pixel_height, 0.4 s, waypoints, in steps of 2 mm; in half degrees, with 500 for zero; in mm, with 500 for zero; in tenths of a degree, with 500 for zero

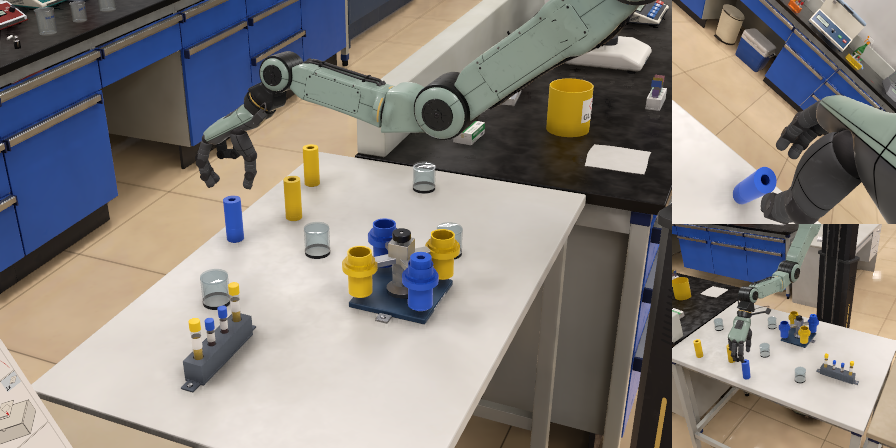R -242 787 1724, 0 100 0, -95 0 32, 58, tips 19 18 148, 31 95 150, 8 95 149, -13 48 80. Base. Camera 1755, -1 46 89, 100 3 0

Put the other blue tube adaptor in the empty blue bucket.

R229184478501499500498t500502500i500498500m500499500r500500500 B500500500
